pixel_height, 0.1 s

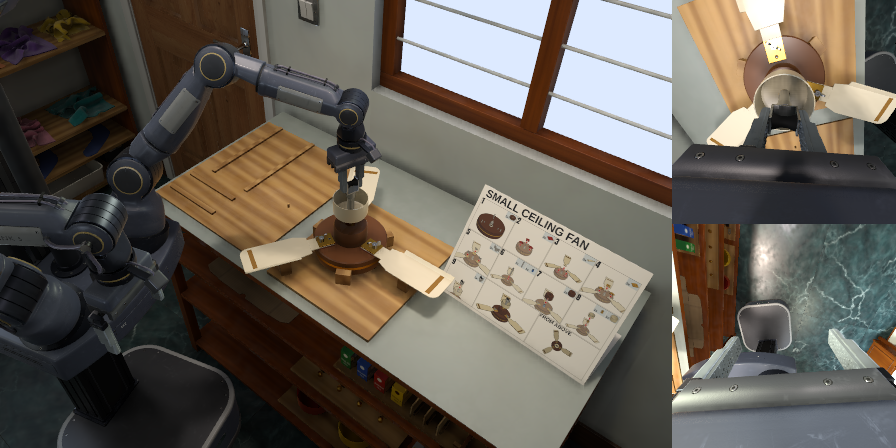R -345 801 602, 0 100 0, -39 0 -92, 110. L 30 944 1122, 0 100 0, -87 0 -49, 34. Base. Camera 1201, -1 69 72, 100 1 0

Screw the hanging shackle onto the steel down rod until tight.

R135318400500500500500 L350183257499548501514 B500500500
